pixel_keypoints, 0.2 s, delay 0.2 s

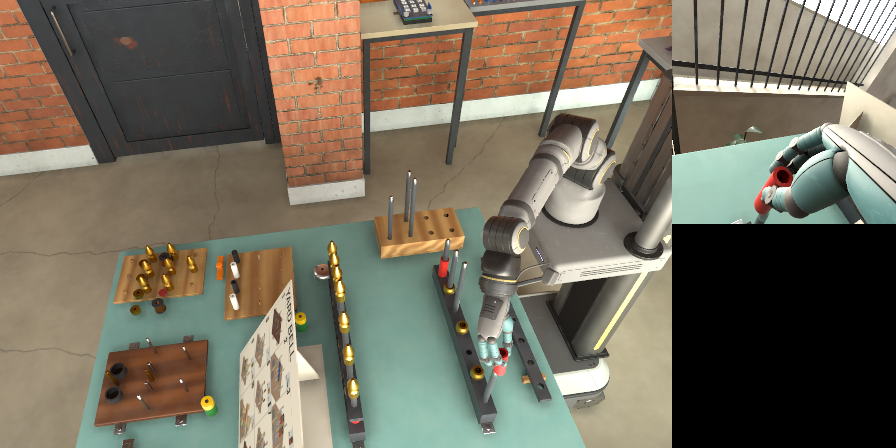R 298 235 906, 36 83 43, -69 55 -48, 13, tips 13 26 104, 20 51 104, 5 53 106. Base. Camera 1070, -5 -68 -73

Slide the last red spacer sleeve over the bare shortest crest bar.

R648617500666687497661699504t499506499i500499499m500495498 B500500500
